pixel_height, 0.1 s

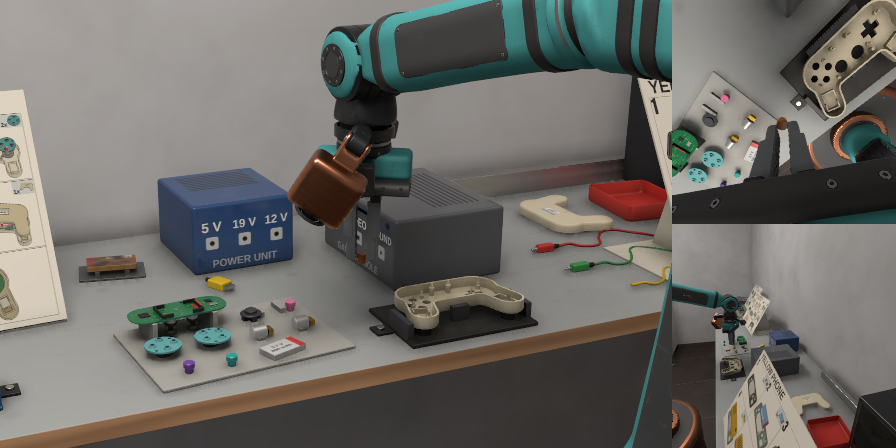R 33 436 1208, -1 100 -1, 99 1 -12, 12. Camera 542, 0 32 95, 100 -1 0

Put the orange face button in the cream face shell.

R400259082501487499498
